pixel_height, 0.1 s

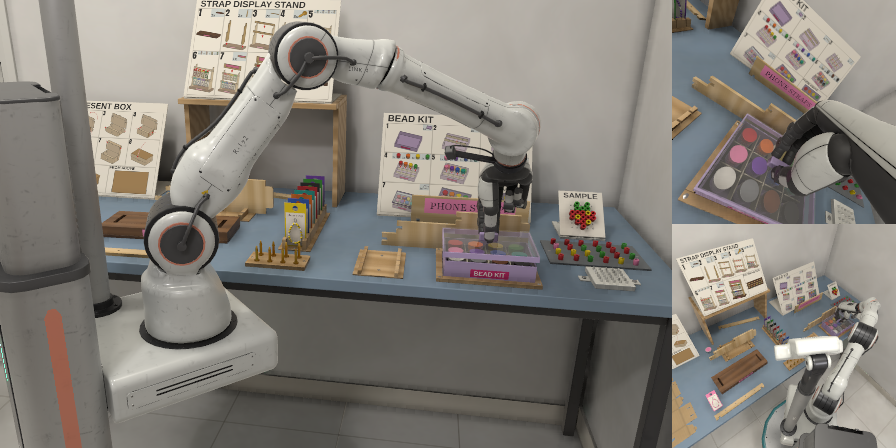R 341 450 1231, 2 100 3, 21 -4 98, 9, tips 20 50 177, 34 80 178, 9 81 178, -14 61 79, -31 59 72. Base. Camera 543, 0 34 94, 100 -1 0

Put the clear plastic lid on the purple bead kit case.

R488231089500500500491t502515496i498492497m500493497r500500499l501500500 B500500500
